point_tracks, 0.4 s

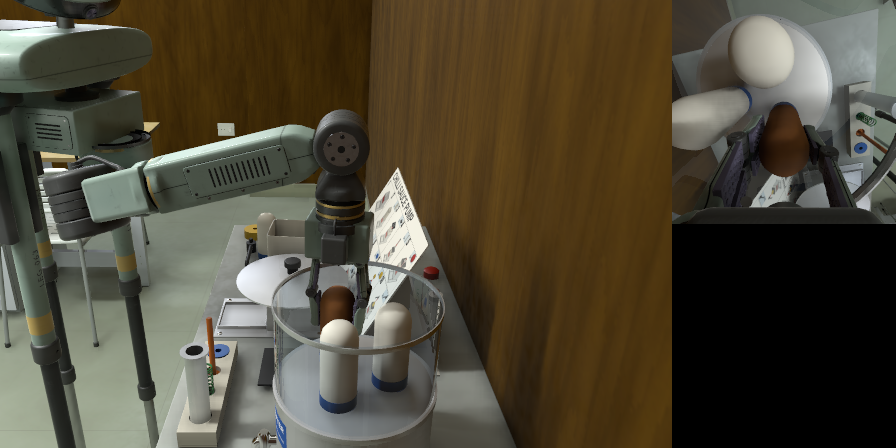R 2 125 808, -2 92 39, -98 -9 16, 47. Base. Camera 670, 2 -92 -39
0: (338.7, 234.1, 0.761)
1: (360.4, 315.5, 0.802)
2: (313.2, 310.1, 0.813)
base: (0.000, 0.000, 0.000)

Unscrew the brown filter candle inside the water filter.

0: (339.0, 233.6, 0.762)
1: (352.5, 305.5, 0.826)
2: (321.2, 319.5, 0.791)
